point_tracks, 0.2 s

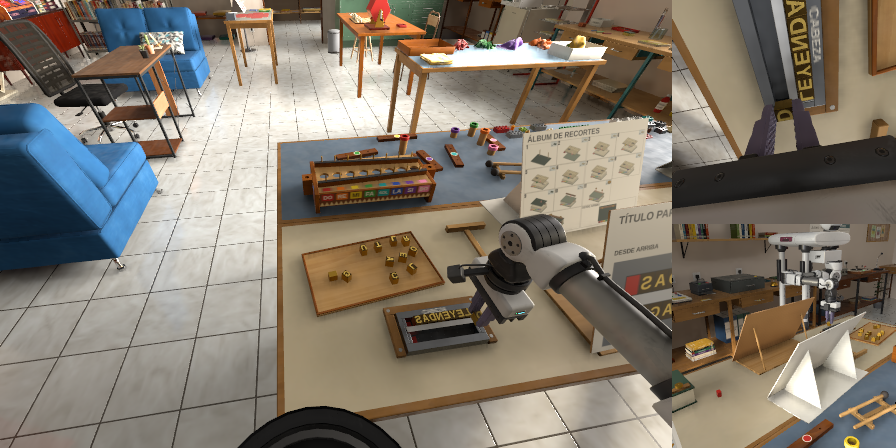R 290 184 575, 1 72 69, -18 -68 71, 20. Base. Head -8 43. Camera 602, 0 -73 -69
0: (501.8, 278.7, 0.492)
1: (483.7, 322.8, 0.560)
2: (472.9, 304.8, 0.589)
base: (0.000, 0.000, 0.000)
head: (-0.141, 0.755)

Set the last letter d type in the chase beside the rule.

0: (503.5, 284.2, 0.492)
1: (481.7, 322.9, 0.567)
2: (476.6, 313.7, 0.582)
